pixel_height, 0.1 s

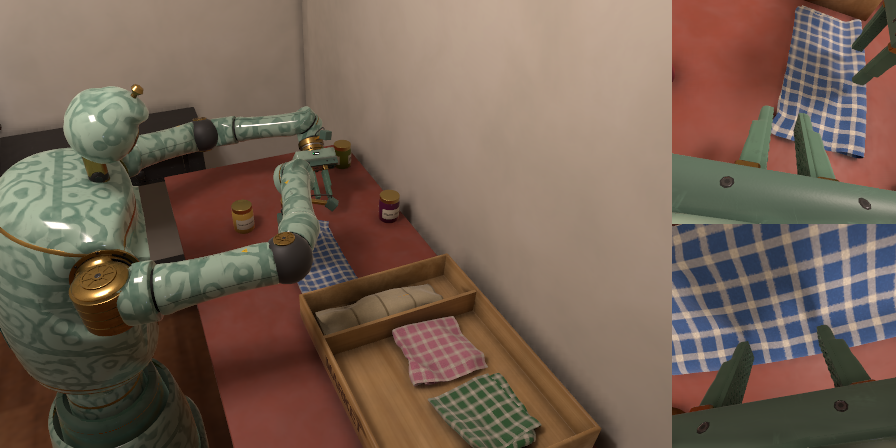R -96 864 1047, 1 100 -1, 33 -1 -94, 62. L -40 821 1234, 24 62 -75, -94 -6 -35, 22. Base. Camera 906, 0 60 80, 100 1 0

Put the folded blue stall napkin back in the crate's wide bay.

R299254027500500500500 L322193084 B500500500
